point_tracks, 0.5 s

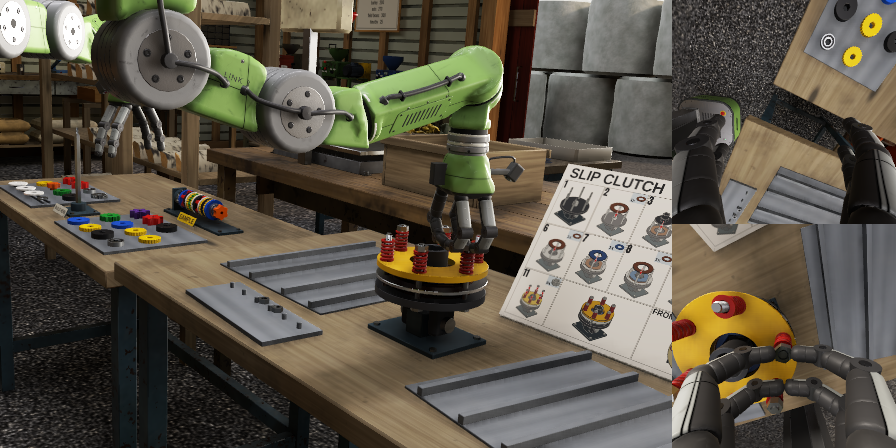R 180 43 1099, -5 97 22, 30 23 -93, 13, tips 19 -15 129, 18 14 130, -18 8 126, -18 -8 126. L -438 -164 1588, -5 97 22, 46 -18 87, 126, tips 19 74 147, 18 -74 147, -18 -74 146, -18 74 147. Base. Camera 1250, 6 -97 -22
0: (464.2, 171.8, 1.073)
1: (451.8, 249.0, 1.115)
2: (461.8, 254.9, 1.084)
3: (0.019, -0.015, 0.129)
4: (0.018, 0.014, 0.130)
5: (-0.018, 0.008, 0.126)
6: (-0.018, -0.008, 0.126)
10: (129.6, 89.5, 1.561)
11: (153.1, 143.6, 1.651)
12: (105.0, 149.5, 1.524)
13: (0.019, 0.074, 0.147)
14: (0.018, -0.074, 0.147)
15: (-0.018, -0.074, 0.146)
16: (-0.018, 0.074, 0.147)
base: (0.000, 0.000, 0.000)

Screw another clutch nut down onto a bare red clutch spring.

0: (465.3, 169.5, 1.091)
1: (461.8, 247.6, 1.124)
2: (453.9, 249.5, 1.110)
3: (0.019, -0.010, 0.128)
4: (0.018, 0.006, 0.127)
5: (-0.018, 0.006, 0.127)
6: (-0.018, -0.006, 0.127)
10: (129.4, 89.5, 1.561)
11: (153.1, 143.6, 1.651)
12: (104.9, 149.4, 1.524)
13: (0.018, 0.073, 0.148)
14: (0.018, -0.073, 0.147)
15: (-0.018, -0.075, 0.146)
16: (-0.018, 0.075, 0.146)
